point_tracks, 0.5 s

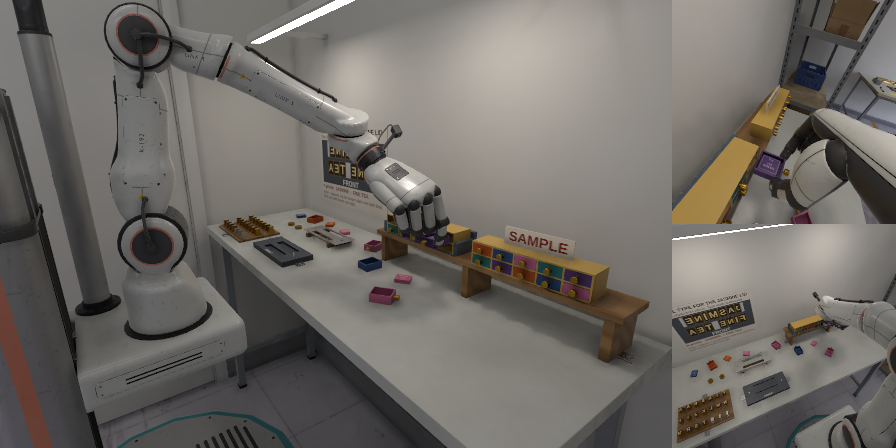R 200 26 827, 34 84 42, 52 20 -83, 20, tips 20 38 176, 21 94 177, 9 64 89, -14 61 79, -31 60 72. Base. Camera 405, -4 -96 -28
0: (412.7, 186.8, 0.776)
1: (420.3, 233.1, 0.843)
2: (433.5, 237.3, 0.810)
3: (0.020, 0.038, 0.176)
4: (0.021, 0.094, 0.177)
5: (0.009, 0.064, 0.089)
6: (-0.014, 0.061, 0.079)
7: (-0.031, 0.060, 0.072)
base: (0.000, 0.000, 0.000)

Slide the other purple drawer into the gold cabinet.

0: (418.5, 185.5, 0.784)
1: (428.0, 231.5, 0.847)
2: (436.2, 234.2, 0.827)
3: (0.022, 0.054, 0.172)
4: (0.023, 0.079, 0.173)
6: (-0.014, 0.062, 0.079)
